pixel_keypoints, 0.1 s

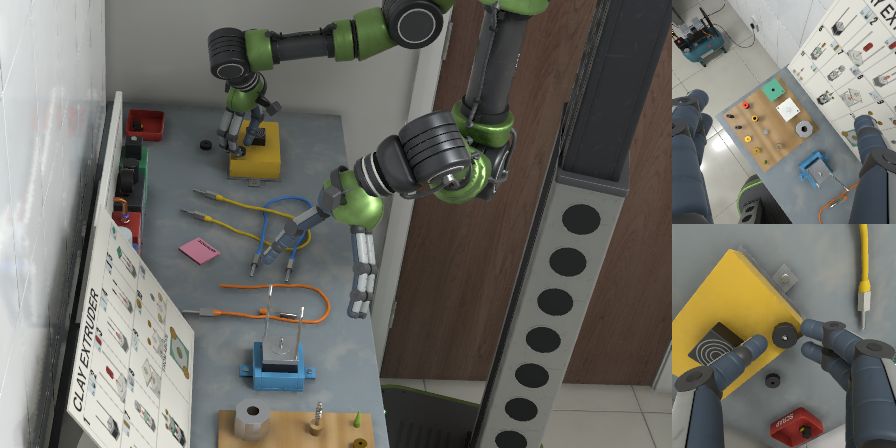R -190 -161 2179, -14 81 57, -54 42 -73, 30, tips 0 -24 145, 12 23 146, -12 23 147. L -29 73 1421, -43 89 12, -79 -44 43, 126, tips 0 75 145, 12 -74 147, -12 -74 147. Base. Camera 1281, 12 -79 -60

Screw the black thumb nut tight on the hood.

R408299500404367502405390498t500500500i500500500m500500500 L517459500434544500521621500 B500500500
